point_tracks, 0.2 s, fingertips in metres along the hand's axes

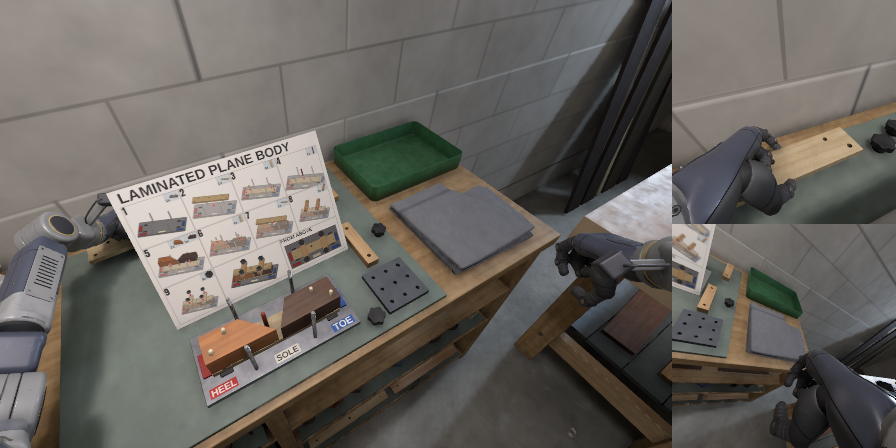R 378 99 519, 0 69 72, 0 -72 69, 12, tips 17 28 107, 18 66 108, 6 43 74, -9 40 66, -21 39 59. L -470 27 800, 44 42 80, 51 62 -60, 24, tips 15 -30 122, 13 -94 121, 6 -45 62, -10 -43 56, -22 -41 51. Base. Head 0 46. Camera 645, 0 -69 -72
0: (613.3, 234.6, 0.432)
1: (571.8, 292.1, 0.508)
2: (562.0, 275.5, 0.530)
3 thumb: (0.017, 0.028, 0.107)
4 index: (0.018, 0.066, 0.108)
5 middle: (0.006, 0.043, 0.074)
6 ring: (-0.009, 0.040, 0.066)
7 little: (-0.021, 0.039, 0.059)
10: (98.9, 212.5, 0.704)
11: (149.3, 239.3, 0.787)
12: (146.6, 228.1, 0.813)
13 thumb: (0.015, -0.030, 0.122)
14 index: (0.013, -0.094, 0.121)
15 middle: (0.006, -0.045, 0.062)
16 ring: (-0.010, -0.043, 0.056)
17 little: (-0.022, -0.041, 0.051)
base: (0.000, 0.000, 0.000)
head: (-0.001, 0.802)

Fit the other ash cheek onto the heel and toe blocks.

0: (613.4, 234.8, 0.432)
1: (571.7, 292.3, 0.508)
2: (561.8, 275.5, 0.530)
4 index: (0.018, 0.065, 0.108)
5 middle: (0.006, 0.044, 0.073)
6 ring: (-0.010, 0.040, 0.066)
10: (89.2, 199.6, 0.676)
11: (142.1, 226.8, 0.764)
12: (140.4, 219.3, 0.781)
13 thumb: (0.021, -0.072, 0.098)
14 index: (0.025, -0.019, 0.091)
16 ring: (-0.010, -0.044, 0.056)
17 little: (-0.021, -0.041, 0.051)
